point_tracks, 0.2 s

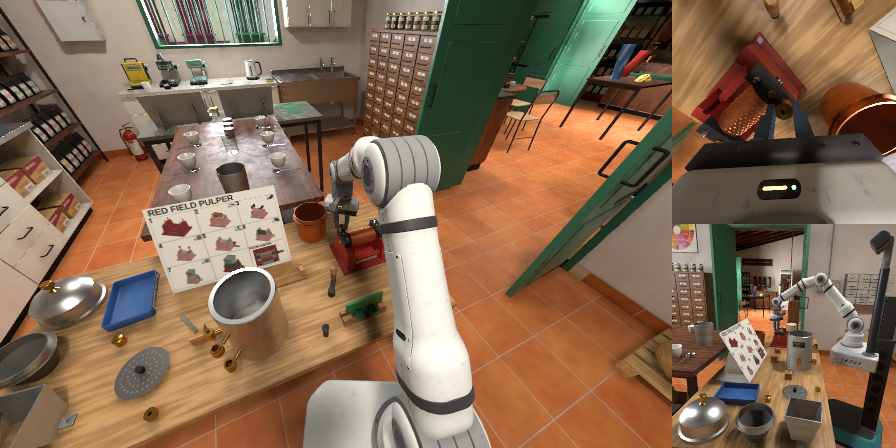R 21 6 850, 1 74 67, -96 -17 20, 24. Base. Camera 719, 0 -75 -66
0: (341.0, 198.2, 0.770)
1: (346.4, 225.7, 0.846)
2: (334.9, 223.6, 0.855)
base: (0.000, 0.000, 0.000)

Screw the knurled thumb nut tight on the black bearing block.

0: (341.2, 198.1, 0.769)
1: (342.6, 225.9, 0.844)
2: (338.6, 223.3, 0.854)
